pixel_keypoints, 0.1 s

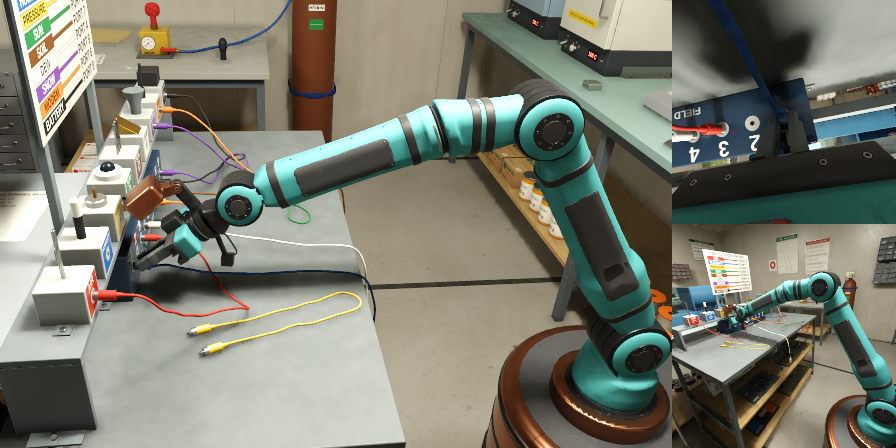R -358 68 1147, -84 52 19, 12 51 -85, 13. Base. Camera 1521, 4 -86 -51

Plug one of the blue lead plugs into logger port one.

R361504500311549496310557505
